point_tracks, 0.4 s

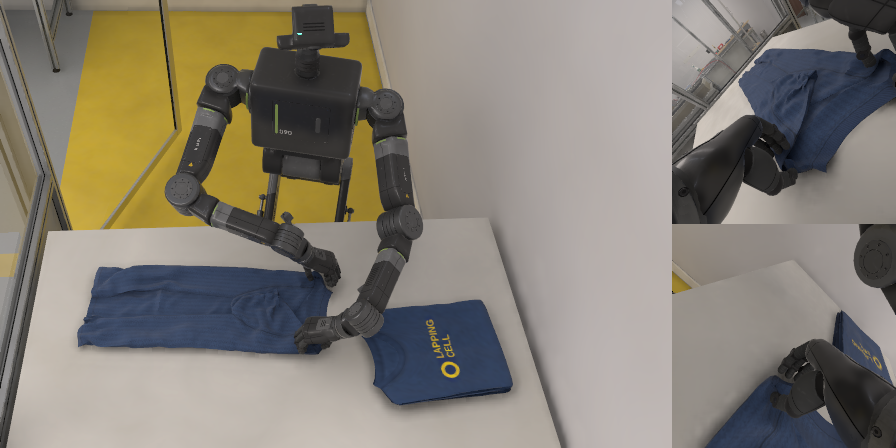R -47 146 2028, -11 65 75, 97 -10 23, 29, tips 15 25 125, 21 69 126, 4 69 125, -13 70 122, -28 72 109. L -54 310 1887, -13 64 76, 96 26 -6, 30, tips 15 -24 124, 21 -69 125, 4 -70 125, -13 -70 122, -28 -71 109. Base. Camera 2465, 8 -65 -76
0: (322.2, 248.5, 1.938)
1: (309.5, 276.3, 2.022)
2: (326.6, 274.2, 2.033)
3: (0.015, 0.025, 0.125)
4: (0.021, 0.069, 0.126)
5: (0.004, 0.069, 0.125)
6: (-0.013, 0.070, 0.122)
7: (-0.028, 0.072, 0.109)
10: (319.6, 317.1, 1.795)
11: (323.7, 344.4, 1.885)
12: (305.2, 339.1, 1.888)
13: (0.015, -0.024, 0.124)
14: (0.021, -0.069, 0.125)
15: (0.004, -0.070, 0.125)
16: (-0.013, -0.070, 0.122)
17: (-0.028, -0.071, 0.109)
base: (0.000, 0.000, 0.000)

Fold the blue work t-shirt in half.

0: (322.1, 249.4, 1.940)
1: (309.4, 277.1, 2.024)
2: (326.5, 275.0, 2.036)
3: (0.015, 0.024, 0.124)
4: (0.021, 0.069, 0.125)
10: (319.7, 317.9, 1.798)
11: (323.7, 345.2, 1.887)
12: (305.3, 340.0, 1.890)
13: (0.014, -0.024, 0.124)
14: (0.021, -0.070, 0.125)
17: (-0.028, -0.072, 0.109)
